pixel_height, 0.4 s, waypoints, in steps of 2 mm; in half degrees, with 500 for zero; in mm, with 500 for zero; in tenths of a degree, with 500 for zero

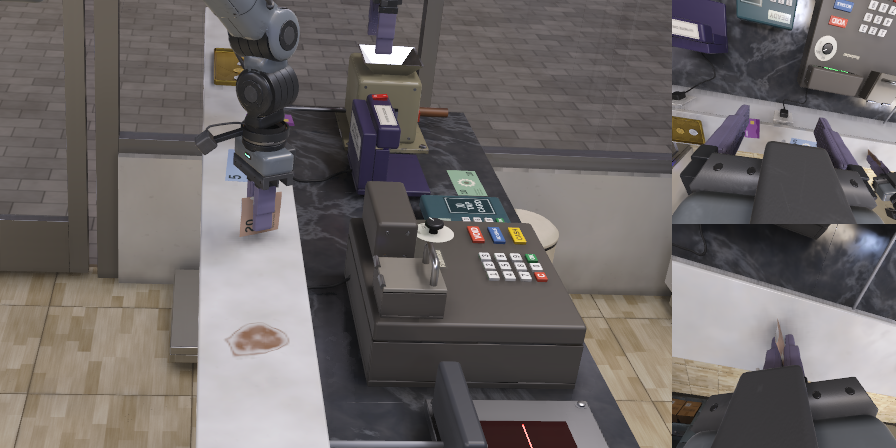R -49 761 1486, 0 100 0, 52 0 -85, 6. L 127 593 1887, 1 100 0, 10 0 -100, 94. Base. Camera 1890, 4 45 89, 100 -8 0

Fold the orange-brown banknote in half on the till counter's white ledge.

R260218566512500508499 L379036649 B500500500
